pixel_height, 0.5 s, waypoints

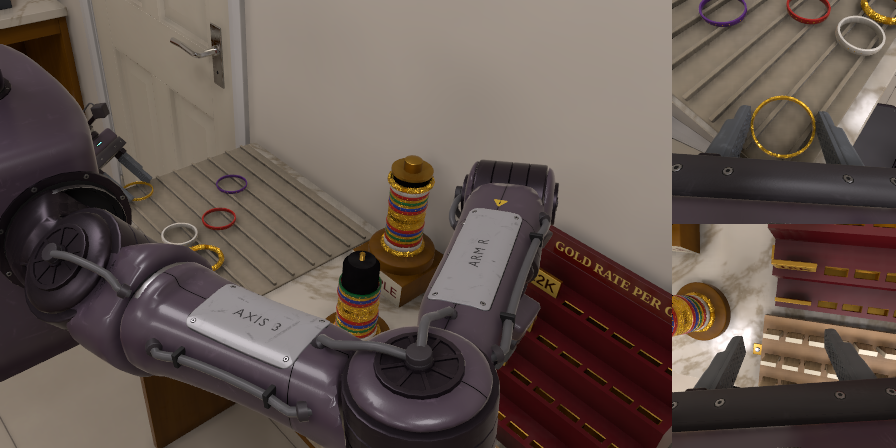R 203 629 588, 2 96 27, 78 15 -60, 78. L -368 767 1099, 74 64 -21, -27 0 -96, 64. Base. Camera 797, 3 61 79, 100 -5 0

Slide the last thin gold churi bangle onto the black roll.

R470338168500500500500 L155161109500501500496 B500500500
